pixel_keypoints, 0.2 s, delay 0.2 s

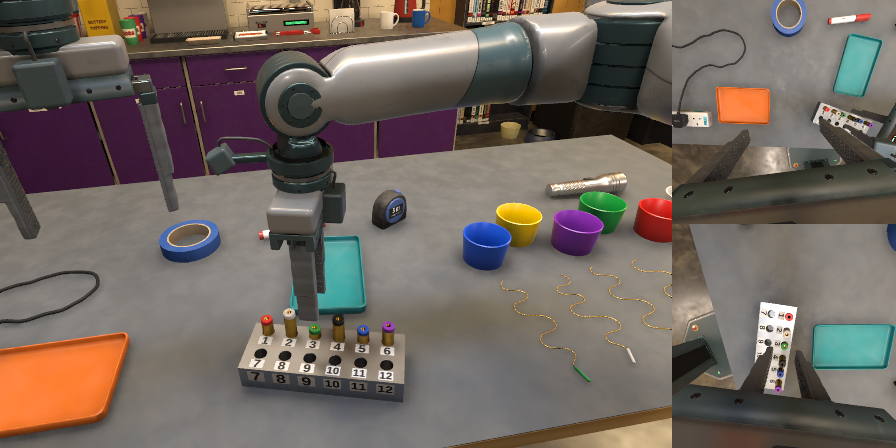R -30 94 556, 4 85 53, 15 -53 84, 40. L -249 -15 462, 4 85 53, 94 -21 27, 128. Camera 481, -4 -84 -53

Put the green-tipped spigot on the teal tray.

R470495508 L225310500339458500189500500
